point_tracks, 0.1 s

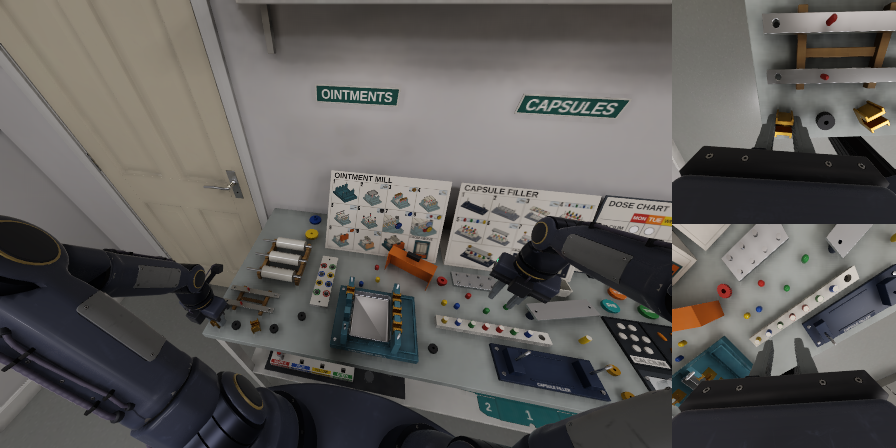R 413 185 575, 0 72 69, 76 45 -47, 30. L -355 288 691, -1 72 69, 95 21 -22, 23. Base. Camera 706, 0 -72 -69
0: (528.9, 269.1, 0.492)
1: (490.3, 291.5, 0.587)
2: (512.2, 303.5, 0.563)
10: (200.4, 299.2, 0.608)
11: (222.3, 321.3, 0.686)
12: (210.3, 317.0, 0.696)
base: (0.000, 0.000, 0.000)

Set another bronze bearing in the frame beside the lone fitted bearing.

0: (528.8, 269.1, 0.492)
1: (490.2, 291.5, 0.587)
2: (512.2, 303.4, 0.563)
10: (198.3, 296.7, 0.599)
11: (217.6, 318.1, 0.679)
12: (211.9, 316.1, 0.684)
